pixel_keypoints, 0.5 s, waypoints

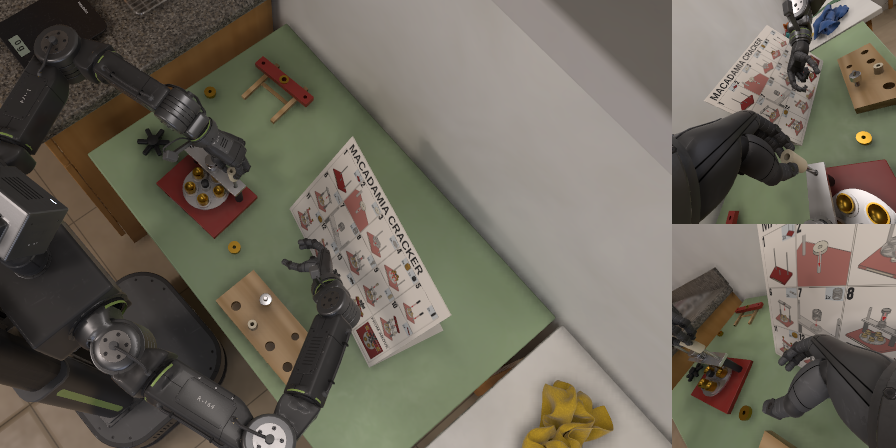R -89 64 1478, -82 -21 53, 54 -58 61, 48, tips 12 9 105, 20 69 105, 6 70 105, -8 34 56, -18 33 50. L -225 -114 1479, -3 37 93, -95 -30 9, 12, tips 12 -25 104, 20 -50 106, 5 -50 105, -9 -36 47, -18 -36 43. Base. Camera 1550, 4 -33 -94

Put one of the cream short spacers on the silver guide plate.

R504563500450556501466530499t500500500i500500500m500500500r500500500l500500499 L391395531394430528402433529t502488496i499508497m500505498r500500500l500500500 B500500500
